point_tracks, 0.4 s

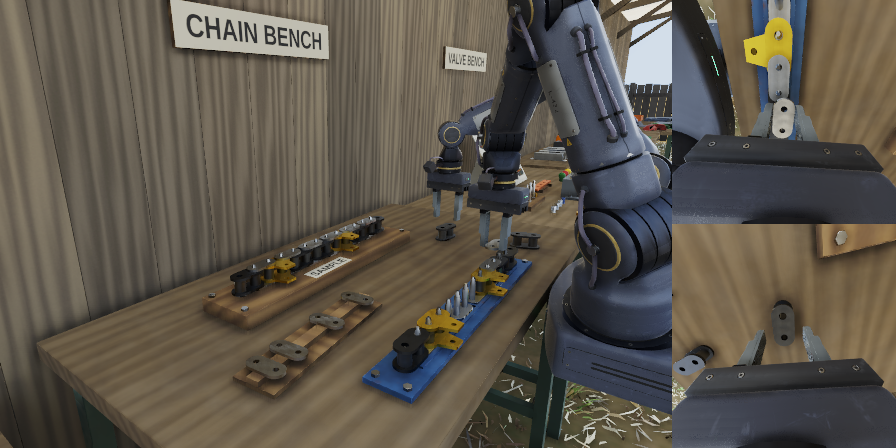R 313 -28 1227, 2 96 27, -71 -18 68, 53. L 335 39 922, 2 96 28, -75 -17 64, 30. Base. Camera 397, -2 -96 -28
0: (447.9, 171.1, 1.194)
1: (457.4, 215.4, 1.202)
2: (434.5, 211.2, 1.252)
10: (497.6, 185.7, 0.889)
11: (481.2, 238.9, 0.939)
12: (504.4, 243.7, 0.906)
base: (0.000, 0.000, 0.000)

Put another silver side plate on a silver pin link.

0: (448.3, 174.1, 1.196)
1: (457.4, 218.4, 1.205)
2: (434.7, 213.8, 1.255)
10: (505.4, 189.6, 0.906)
11: (495.6, 243.1, 0.945)
12: (505.2, 244.9, 0.933)
